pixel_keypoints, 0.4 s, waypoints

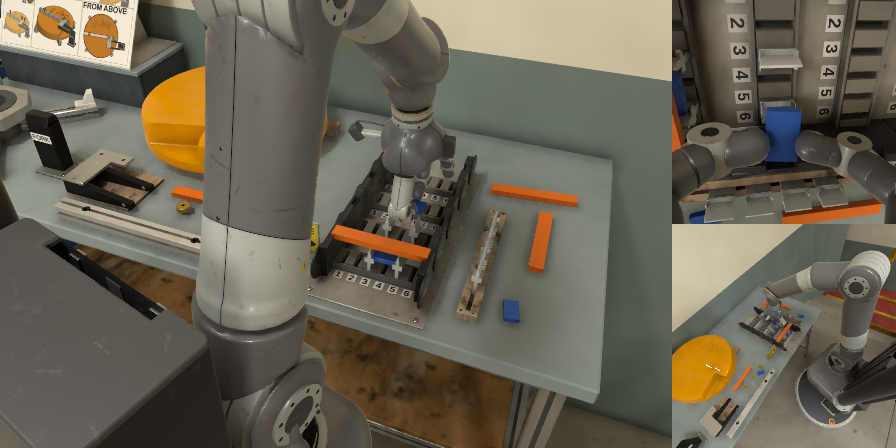R 132 -34 962, 11 69 72, 41 -69 60, 16, tips 0 -22 158, 30 100 173, 0 18 160, -30 100 173. Base. Camera 672, 0 -78 -63

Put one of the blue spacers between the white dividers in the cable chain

R572389532566481525570470518t500502499m500496498 B500500500
